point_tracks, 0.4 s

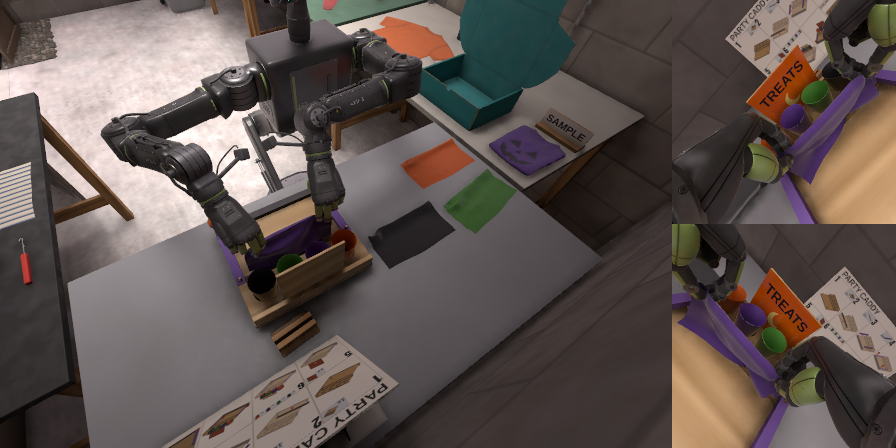R -191 52 695, 2 62 79, 73 53 -43, 0, tips 17 43 122, 24 57 125, 6 55 124, -10 43 56, -22 41 51. L -36 -25 747, 2 61 79, -26 -76 59, 0, tips 17 -43 122, 23 -58 124, 6 -56 124, -10 -43 56, -22 -42 51. Base. Camera 725, 1 -56 -83
0: (237.9, 211.9, 0.600)
1: (249.6, 243.0, 0.699)
2: (254.9, 247.9, 0.690)
3: (0.017, 0.043, 0.122)
4: (0.024, 0.057, 0.125)
5: (0.006, 0.055, 0.124)
6: (-0.010, 0.043, 0.056)
7: (-0.022, 0.041, 0.051)
10: (317.3, 177.5, 0.652)
11: (319.6, 209.8, 0.753)
12: (321.4, 215.8, 0.741)
13: (0.017, -0.043, 0.122)
14: (0.023, -0.058, 0.124)
15: (0.006, -0.056, 0.124)
16: (-0.010, -0.043, 0.056)
17: (-0.022, -0.042, 0.051)
base: (0.000, 0.000, 0.000)

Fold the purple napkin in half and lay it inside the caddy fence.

0: (236.6, 210.2, 0.631)
1: (248.2, 240.8, 0.729)
2: (253.2, 245.4, 0.720)
3: (0.016, 0.049, 0.119)
4: (0.023, 0.051, 0.123)
5: (0.006, 0.053, 0.122)
6: (-0.010, 0.042, 0.056)
7: (-0.021, 0.041, 0.051)
10: (312.3, 177.9, 0.685)
11: (315.5, 209.4, 0.785)
12: (317.2, 215.0, 0.773)
13: (0.017, -0.049, 0.120)
14: (0.023, -0.053, 0.123)
15: (0.006, -0.053, 0.122)
16: (-0.011, -0.044, 0.055)
